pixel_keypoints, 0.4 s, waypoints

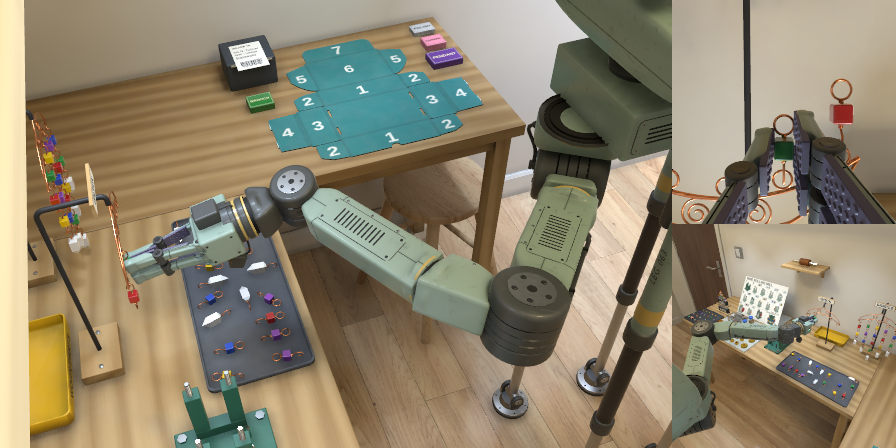R -282 55 1016, -92 39 -4, 31 66 -68, 13. Base. Camera 983, -4 -71 -71

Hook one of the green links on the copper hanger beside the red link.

R380512504303550503305571506 B500500500
